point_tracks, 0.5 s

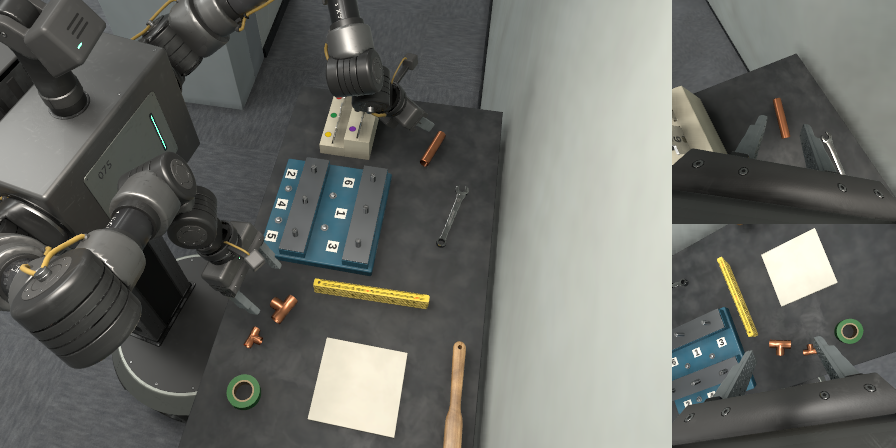R -128 108 1005, 41 57 72, -36 82 -44, 81. L 181 -230 1242, 56 11 82, 58 66 -48, 47. Base. Camera 1083, -4 -53 -85
0: (224.3, 247.8, 0.920)
1: (273.6, 259.9, 1.028)
2: (249.5, 310.0, 0.983)
10: (392.2, 101.1, 1.143)
11: (428.7, 126.0, 1.226)
12: (408.6, 108.4, 1.258)
base: (0.000, 0.000, 0.000)

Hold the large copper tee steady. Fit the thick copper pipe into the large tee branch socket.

0: (247.5, 246.9, 0.967)
1: (285.3, 263.1, 1.080)
2: (253.1, 305.5, 1.038)
10: (409.6, 109.1, 1.144)
11: (434.4, 130.7, 1.245)
12: (407.7, 118.3, 1.268)
